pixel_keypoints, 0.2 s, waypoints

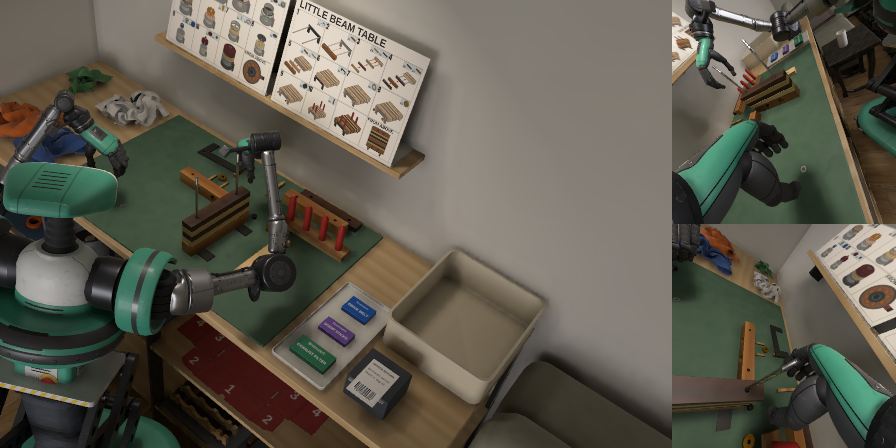R -250 -149 1905, -11 66 74, -37 -72 59, 53, tips 15 13 124, 21 81 125, 4 81 125, -13 82 122, -27 84 110. L -648 -147 1912, -13 73 67, -96 -27 10, 52, tips 15 -13 124, 21 -80 126, 4 -80 125, -12 -81 122, -28 -83 110. Base. Camera 2232, 14 -73 -67

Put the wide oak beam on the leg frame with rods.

R430377515432438514429408518t500501500i500500500m500500500r500500500l500499500 L266369501258416500282426501t500501500i500500500r500500500l500500500 B500500500
